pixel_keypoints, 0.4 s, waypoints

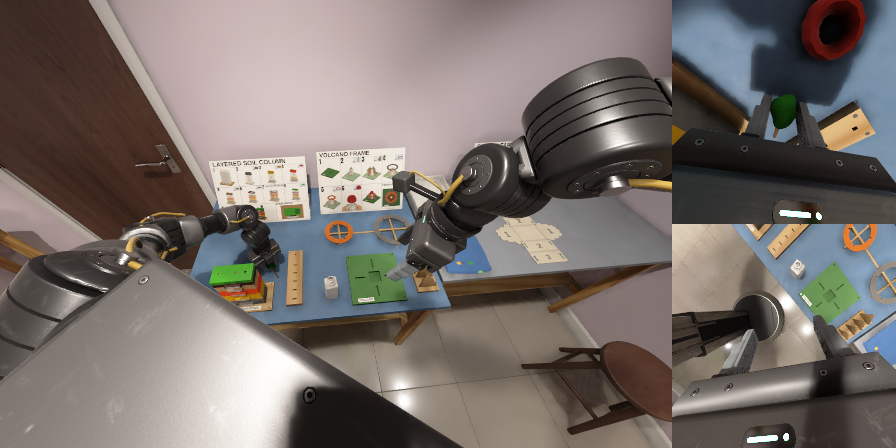R 120 60 419, -30 51 80, 39 -70 59, 74. L -268 170 914, 1 66 75, 76 -50 42, 33. Base. Head 28 50. Camera 841, 0 -64 -77

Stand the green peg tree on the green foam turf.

R607497499 L419520418434541430424549439 B500500500
